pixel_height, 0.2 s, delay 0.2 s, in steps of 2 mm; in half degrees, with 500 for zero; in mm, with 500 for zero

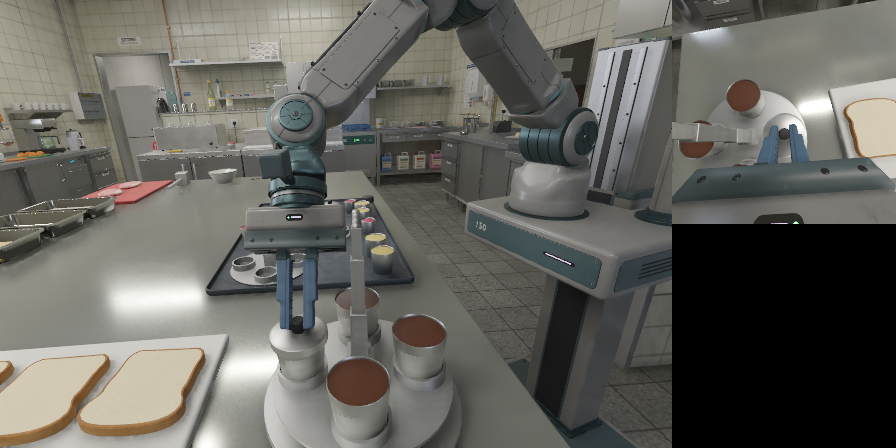R -51 212 300, -1 84 -54, -100 0 3, 14. Camera 1170, -2 33 94, 100 5 0

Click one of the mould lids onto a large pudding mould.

R296305486501500501486
